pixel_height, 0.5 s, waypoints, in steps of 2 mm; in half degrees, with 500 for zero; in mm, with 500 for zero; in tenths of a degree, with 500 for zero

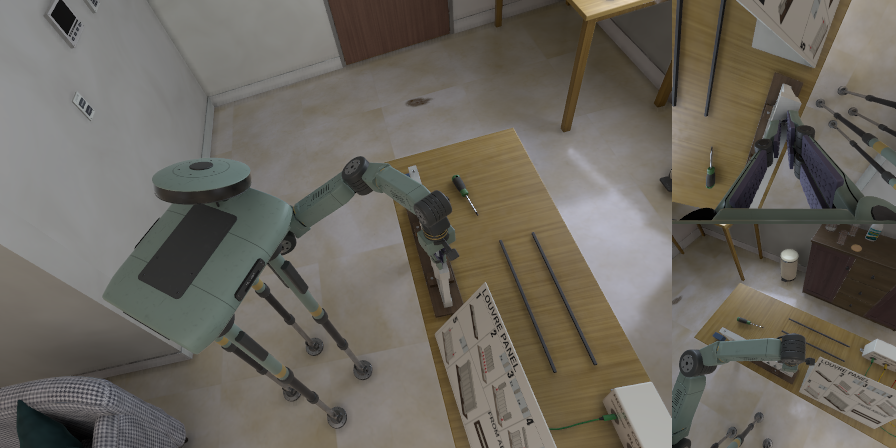R 11 1102 624, 0 100 0, -90 0 -44, 7. Base. Camera 2170, -21 79 58, 97 26 0

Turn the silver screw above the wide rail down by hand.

R441258534501634500493 B500500500
